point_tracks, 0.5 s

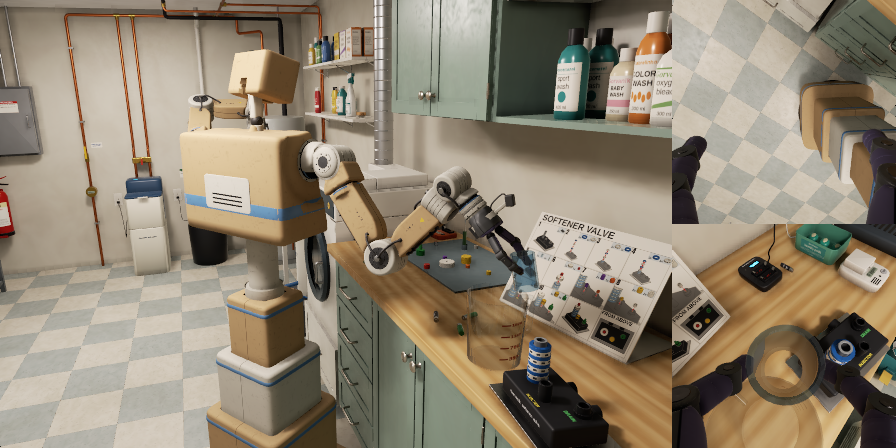R 410 88 1112, 60 77 -21, -56 23 -79, 48, tips 0 -32 146, 0 32 146. L -309 -163 2056, 2 97 26, 79 14 -59, 126, tips 0 75 146, 0 -74 147. Base. Camera 642, -2 -97 -26
0: (484.7, 221.2, 1.136)
1: (524.8, 258.7, 1.139)
2: (516.6, 267.6, 1.085)
3: (0.000, -0.032, 0.146)
4: (0.000, 0.032, 0.146)
10: (257.5, 153.7, 2.025)
11: (272.3, 184.8, 2.013)
12: (247.0, 181.5, 2.099)
13: (0.000, 0.075, 0.146)
14: (0.000, -0.074, 0.147)
base: (0.000, 0.000, 0.000)

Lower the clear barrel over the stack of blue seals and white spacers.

0: (484.4, 220.9, 1.137)
1: (523.7, 259.2, 1.133)
2: (517.2, 266.2, 1.091)
3: (0.000, -0.022, 0.144)
4: (0.000, 0.019, 0.144)
10: (257.4, 153.7, 2.026)
11: (272.1, 184.8, 2.013)
12: (246.9, 181.6, 2.100)
base: (-0.014, -0.019, -0.105)
